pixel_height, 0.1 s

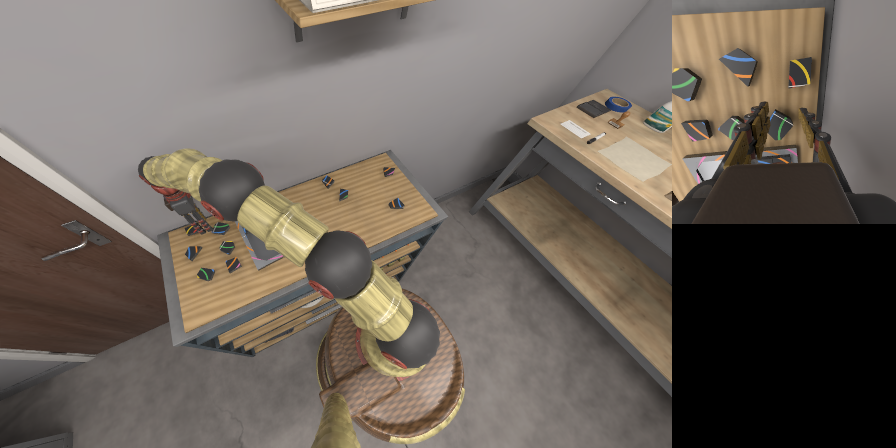R -497 795 479, 1 100 -1, -45 1 89, 48. Base. Camera 869, 1 86 51, 100 -1 0

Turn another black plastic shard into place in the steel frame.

R189223069501509502500 B500500500
